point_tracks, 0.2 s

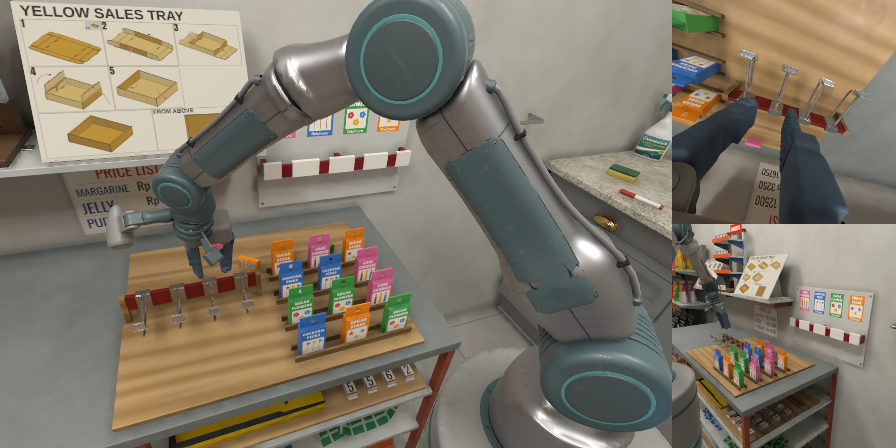R -268 89 752, -17 63 75, -93 16 -34, 34. Base. Camera 1507, 7 -82 -57
0: (195.0, 230.6, 0.661)
1: (215.5, 264.9, 0.761)
2: (187.4, 270.2, 0.743)
base: (0.000, 0.000, 0.000)

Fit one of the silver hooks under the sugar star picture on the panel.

0: (168.3, 244.7, 0.664)
1: (191.9, 276.0, 0.765)
2: (163.4, 281.3, 0.747)
